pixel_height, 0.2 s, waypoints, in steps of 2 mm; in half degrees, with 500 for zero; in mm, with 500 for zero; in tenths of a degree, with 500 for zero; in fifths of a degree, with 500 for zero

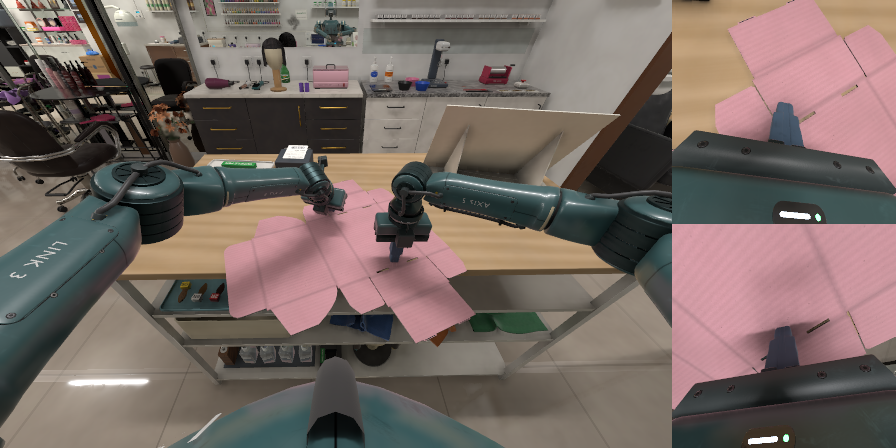R 142 441 386, 1 100 1, 100 -1 0, 0. L -13 437 578, 19 79 58, 95 1 -32, 0. Base. Head 0 41. Camera 1296, 0 66 75, 100 0 0

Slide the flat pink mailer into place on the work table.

R393256426500500500500 L332207428500500499500 B500500500 E499500
